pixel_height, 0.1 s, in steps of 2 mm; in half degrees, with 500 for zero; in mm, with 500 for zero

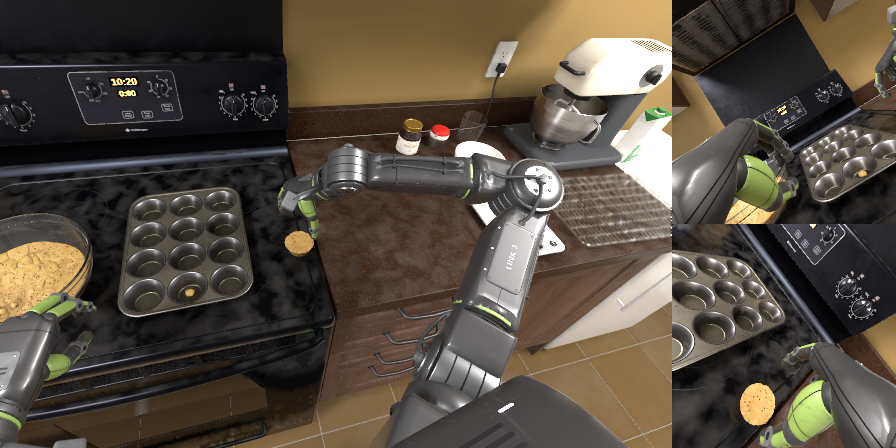R -24 550 516, 1 100 0, -65 0 76, 82, tips 15 -2 124, 24 95 126, 6 95 125, -10 40 66, -22 39 60. L -312 498 233, 1 73 69, 15 68 -72, 20, tips 15 -30 123, 23 -65 125, 6 -65 125, -10 -40 65, -21 -39 59. Camera 1570, 7 73 68, 100 -10 0

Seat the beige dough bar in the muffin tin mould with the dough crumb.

R298221505500500500501t500500501i500500500m500500500r500500500l501500499 L083326532508508503502t500502500i500499500m500499500r500500500l500500500
